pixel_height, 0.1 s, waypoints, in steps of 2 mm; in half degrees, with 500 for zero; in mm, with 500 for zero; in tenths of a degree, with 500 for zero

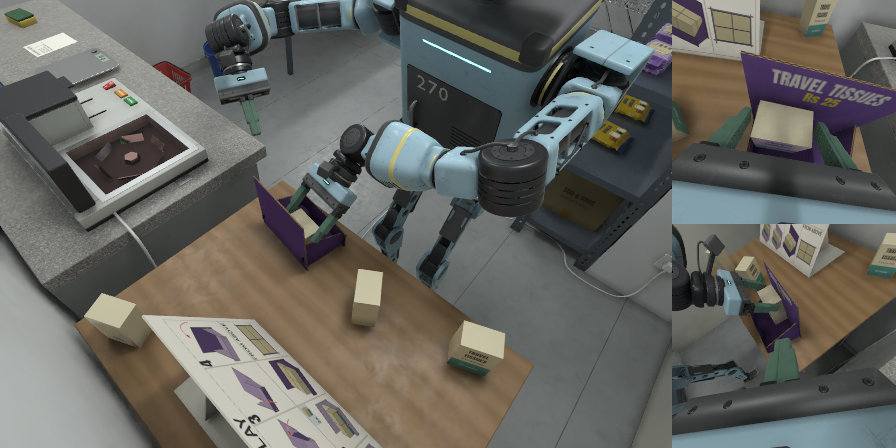R -163 551 693, 29 67 -69, -93 4 -36, 0. L -52 661 517, -58 66 -47, -63 0 78, 87. Base. Camera 1644, 2 79 62, 100 -3 0

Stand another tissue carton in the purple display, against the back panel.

R255128547500500500501 L318204508500500499500 B500500500
